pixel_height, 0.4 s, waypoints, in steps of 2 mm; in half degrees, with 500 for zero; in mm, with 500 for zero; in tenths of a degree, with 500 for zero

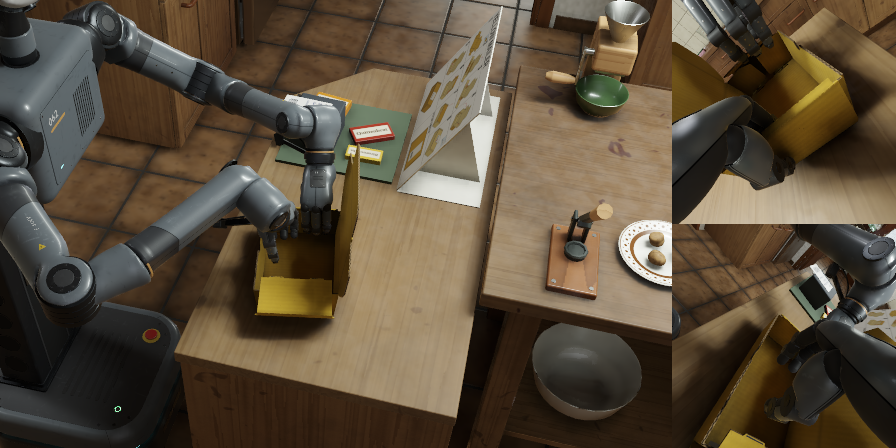R -65 1264 1170, 12 99 -5, 6 5 100, 46, tips 17 16 124, 26 78 125, 6 78 124, -15 78 121. L 4 1350 1313, 4 100 -2, 2 2 100, 5, tips 16 -38 122, 25 -59 123, 6 -60 124, -14 -60 121. Base. Camera 2179, 3 72 70, 100 -4 0

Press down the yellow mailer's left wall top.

R269237456500500499500t500499500i500500500m500500500r500501500 L311224412500500501495t502492497i500505499m500502499r500502499 B500500500
